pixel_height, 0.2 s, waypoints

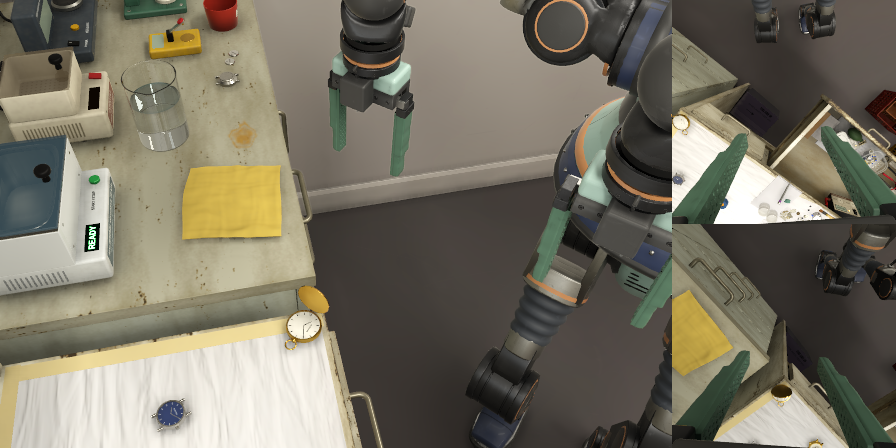R 35 567 604, 0 100 0, 84 0 -55, 74. L 225 483 335, 0 100 0, 84 0 -55, 80. Camera 751, -1 76 65, 100 1 0

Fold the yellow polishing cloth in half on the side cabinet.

R362152180500496500460 L591289268
